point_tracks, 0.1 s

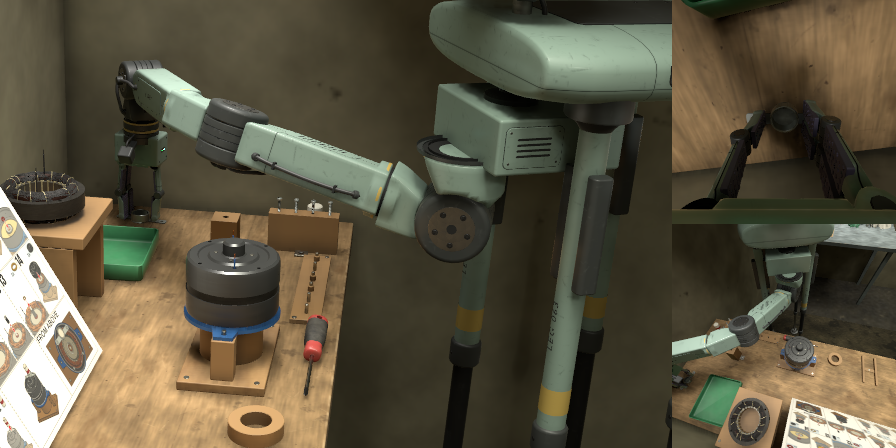R -362 -29 2080, -7 93 36, -98 -14 17, 44. Base. Camera 768, 6 -93 -36
0: (140.1, 145.9, 2.037)
1: (156.3, 210.0, 2.075)
2: (123.5, 205.3, 2.086)
base: (0.000, 0.000, 0.000)

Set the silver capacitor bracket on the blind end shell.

0: (139.8, 146.0, 2.037)
1: (146.0, 208.5, 2.078)
2: (133.6, 206.8, 2.082)
